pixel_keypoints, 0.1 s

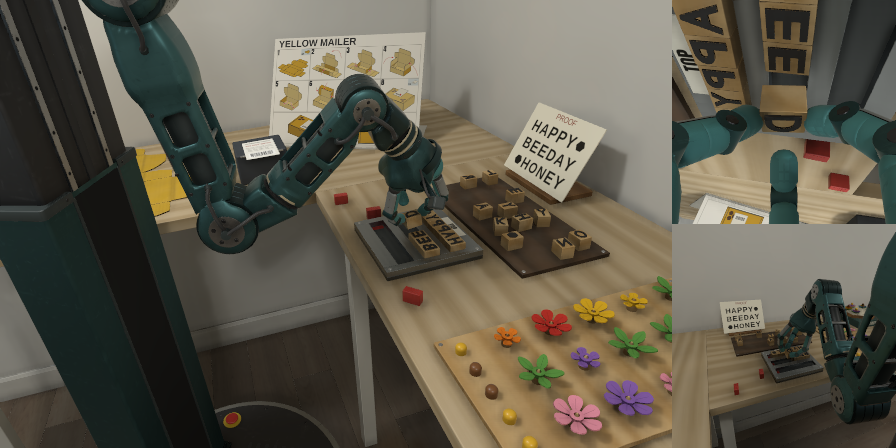R 127 -28 843, 10 58 81, -98 -9 18, 27, tips 0 -24 152, 20 12 152, -16 9 150. Base. Camera 1317, -9 -87 -49

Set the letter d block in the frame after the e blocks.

R574408501580478503562476500t500503499i495497498m500500500 B500500500
